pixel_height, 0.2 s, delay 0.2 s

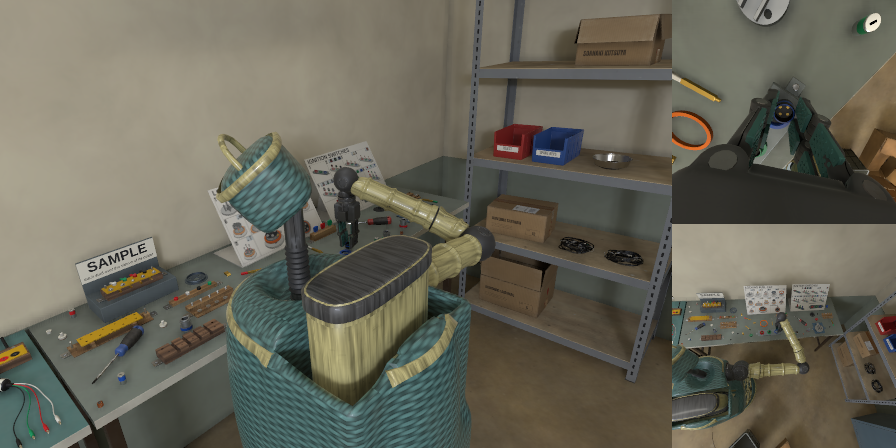R 8 677 1447, 0 100 0, 89 0 -45, 25. Base. Camera 735, -2 39 92, 100 6 0

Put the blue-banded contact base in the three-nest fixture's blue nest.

R346241056500500500494 B500500500
